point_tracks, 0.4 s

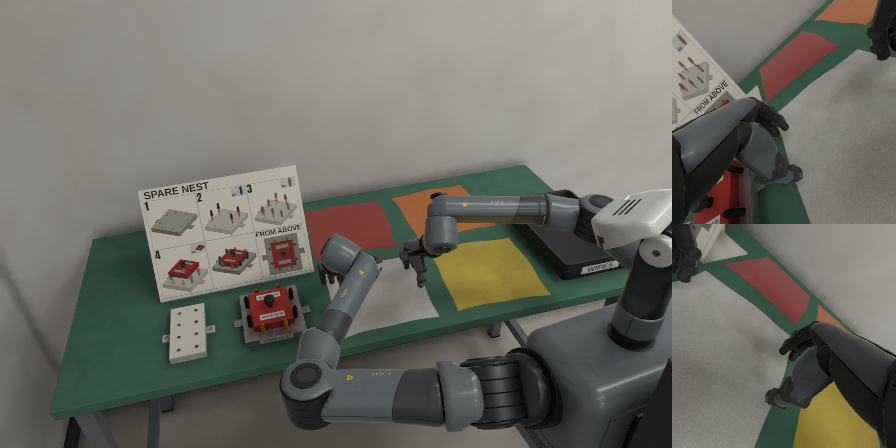R 209 129 1385, 6 81 58, -23 -55 80, 60, tips 17 9 124, 27 85 125, 6 85 125, -16 86 121. L 9 164 1351, 5 82 57, 24 54 -81, 60, tips 17 -8 124, 27 -85 125, 6 -86 125, -16 -86 121. Base. Camera 1778, -6 -82 -58
0: (415.7, 235.4, 1.315)
1: (419.8, 281.6, 1.353)
2: (409.2, 262.6, 1.417)
3: (0.017, 0.009, 0.124)
4: (0.027, 0.085, 0.125)
5: (0.006, 0.085, 0.125)
6: (-0.016, 0.086, 0.121)
10: (336.0, 249.9, 1.282)
11: (342.4, 297.2, 1.318)
12: (334.8, 277.1, 1.383)
13: (0.017, -0.008, 0.124)
14: (0.027, -0.085, 0.125)
15: (0.006, -0.086, 0.125)
16: (-0.016, -0.086, 0.121)
base: (0.000, 0.000, 0.000)

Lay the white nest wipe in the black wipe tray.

0: (415.5, 237.5, 1.319)
1: (419.0, 282.3, 1.361)
2: (409.6, 265.5, 1.417)
3: (0.017, 0.013, 0.124)
4: (0.027, 0.081, 0.125)
5: (0.006, 0.081, 0.125)
6: (-0.016, 0.081, 0.121)
10: (336.0, 252.1, 1.286)
11: (341.9, 298.0, 1.326)
12: (335.2, 280.2, 1.383)
13: (0.017, -0.013, 0.124)
14: (0.027, -0.080, 0.125)
15: (0.006, -0.081, 0.125)
16: (-0.016, -0.081, 0.121)
